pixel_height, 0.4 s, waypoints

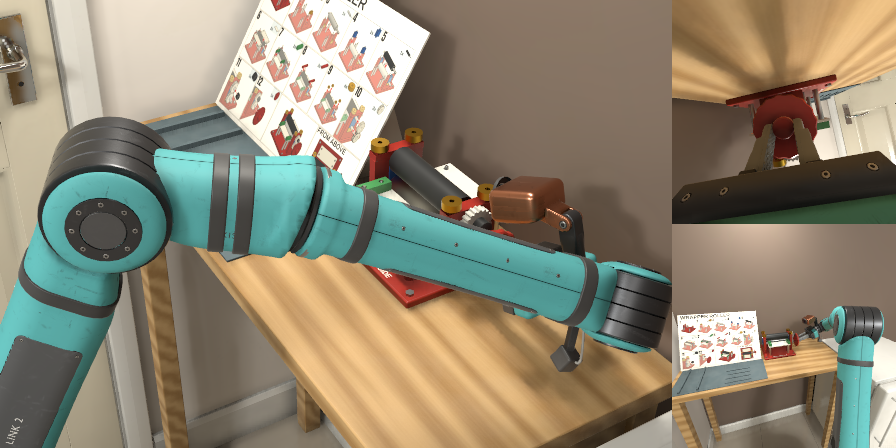R 205 771 1014, -46 37 80, -87 0 -50, 26. Base. Camera 837, 0 57 82, 100 0 0

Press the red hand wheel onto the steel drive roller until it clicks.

R499266066500500500515 B500500500
